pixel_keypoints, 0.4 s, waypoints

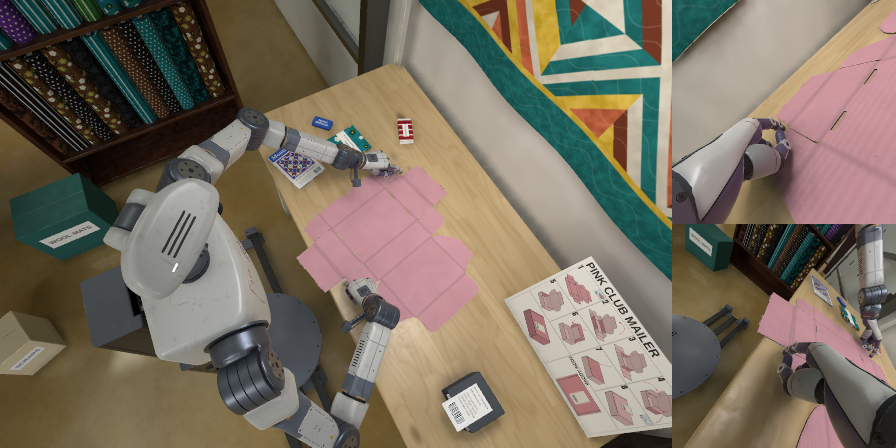R 68 241 1217, 2 40 91, -46 -81 37, 0, tips 33 78 95, 29 110 121, 5 41 64, -10 38 59, -22 38 55. L 179 -186 1422, 30 32 90, -92 33 19, 0, tips 33 -78 94, 29 -110 121, 6 -41 64, -10 -38 59, -22 -37 55. Base. Camera 2021, -2 -40 -92

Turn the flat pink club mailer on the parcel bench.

R521597506521614505518606505t501500500i500500500m500500500r500500500l501500500 L539405505544428504548425504t500500500i500500500m500500500r500500500l500500500 B500500500
